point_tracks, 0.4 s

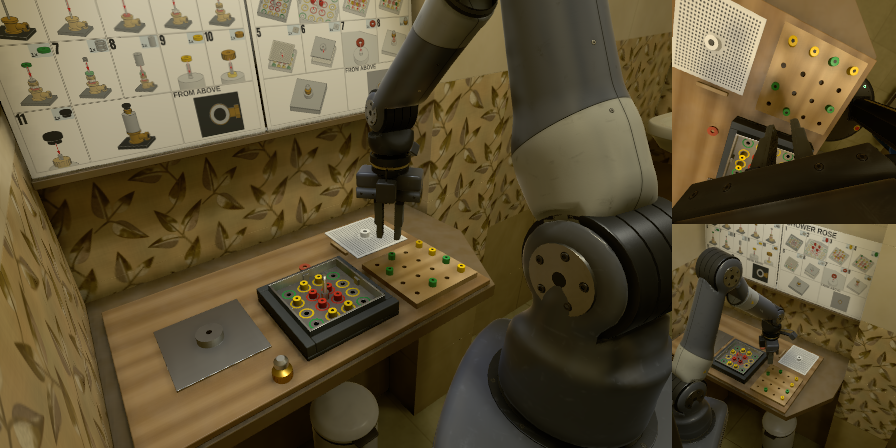R 98 14 764, 4 89 46, 96 9 -27, 21. Base. Camera 492, -5 -88 -47
0: (389.0, 169.5, 0.709)
1: (376.9, 229.3, 0.770)
2: (398.9, 231.6, 0.759)
base: (0.000, 0.000, 0.000)

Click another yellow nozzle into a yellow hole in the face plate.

0: (428.8, 168.4, 0.758)
1: (414.8, 224.7, 0.819)
2: (436.0, 226.7, 0.808)
